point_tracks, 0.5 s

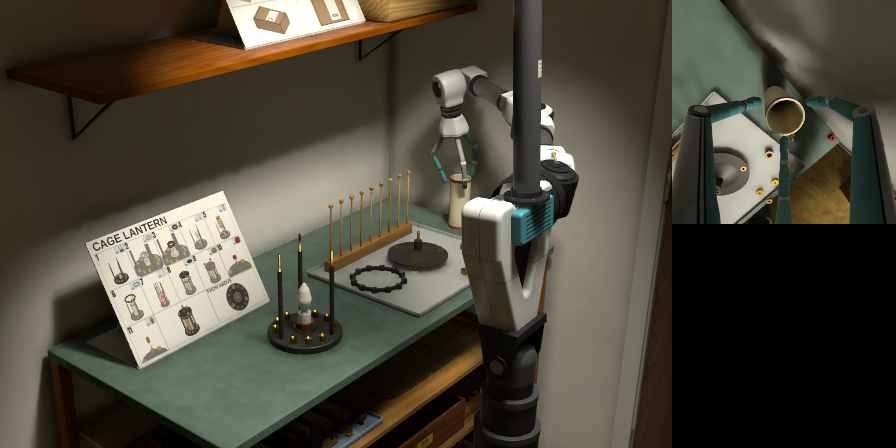R 364 -131 2804, 18 88 44, 91 3 -41, 77, tips 0 -45 200, 39 23 199, -39 23 200. Base. Camera 1108, 0 -92 -38
0: (454.3, 140.7, 2.751)
1: (443.3, 178.1, 2.825)
2: (475.4, 178.3, 2.784)
3: (0.000, -0.045, 0.200)
4: (0.039, 0.023, 0.199)
5: (-0.039, 0.023, 0.200)
base: (0.000, 0.000, 0.000)

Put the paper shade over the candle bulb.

0: (454.1, 142.0, 2.753)
1: (445.7, 179.5, 2.823)
2: (472.6, 179.6, 2.789)
3: (0.000, -0.036, 0.200)
4: (0.032, 0.018, 0.199)
5: (-0.031, 0.018, 0.200)
